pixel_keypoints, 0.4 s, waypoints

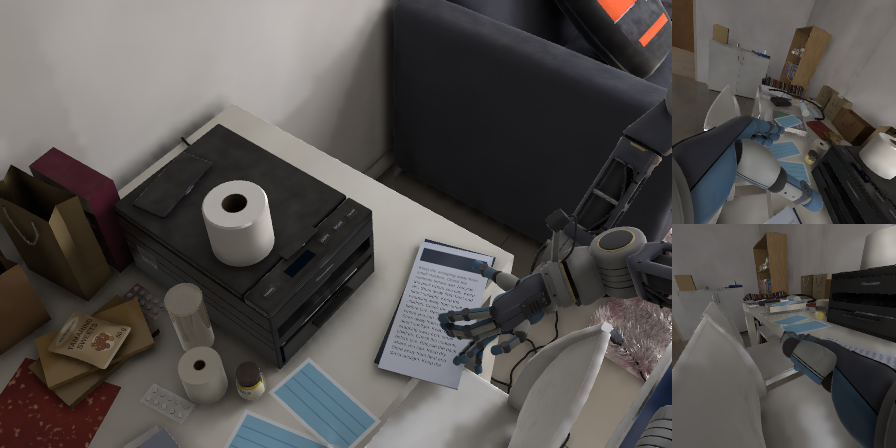R 288 241 1295, -1 100 -8, -100 -1 -3, 37, tips 43 73 64, 22 119 84, 4 126 88, -10 87 103. L 178 97 1098, -74 -11 66, 52 -72 46, 81, tips 13 10 103, 18 -89 104, 3 -89 105, -11 -90 102. Camera 1196, -5 -65 -76

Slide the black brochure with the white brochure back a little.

R670610503688719503651719503t501500500i500500500r500501500 L703625500641562500609643500
